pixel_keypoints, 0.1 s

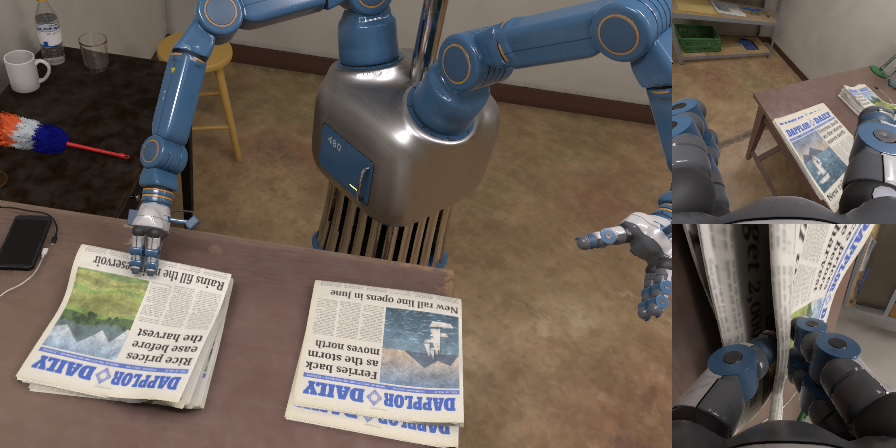R -372 76 1343, -12 98 -16, 3 -15 -99, 0, tips 0 -11 118, 15 12 121, -15 11 121. L 446 78 1072, -74 61 -30, -67 -73 15, 115, tips 0 72 116, 15 -71 117, -15 -71 117. Camera 1833, 10 -73 -68

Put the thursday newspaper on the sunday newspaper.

R320467496312556494310554498t500516490i500488494m500487494 L826503500
